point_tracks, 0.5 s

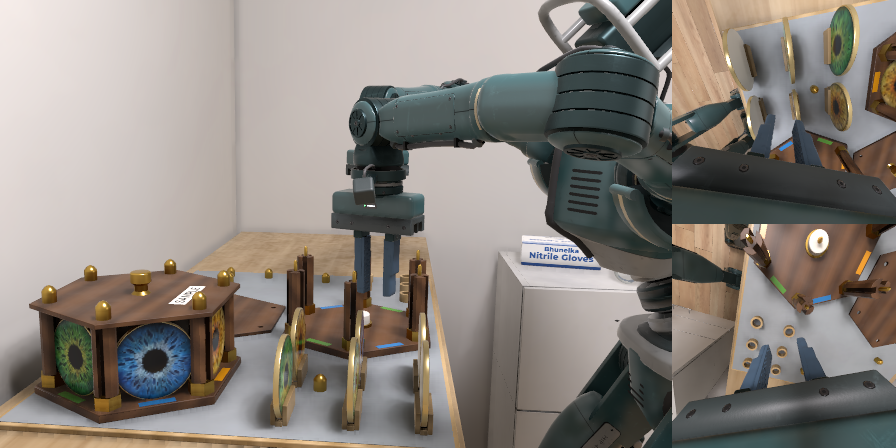R 77 -20 1251, -2 99 16, -91 5 -41, 36. L 53 79 856, -1 99 17, -88 -9 46, 26. Base. Camera 373, 1 -99 -17
0: (377.0, 149.3, 1.231)
1: (388.1, 211.9, 1.263)
2: (362.0, 213.2, 1.240)
10: (377.0, 192.1, 0.836)
11: (359.6, 281.2, 0.867)
12: (391.4, 285.7, 0.846)
base: (0.000, 0.000, 0.000)

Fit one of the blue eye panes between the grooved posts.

0: (395.7, 138.8, 1.318)
1: (406.3, 197.5, 1.349)
2: (382.2, 198.7, 1.326)
10: (361.8, 202.7, 0.865)
11: (343.5, 290.3, 0.887)
12: (377.3, 291.5, 0.883)
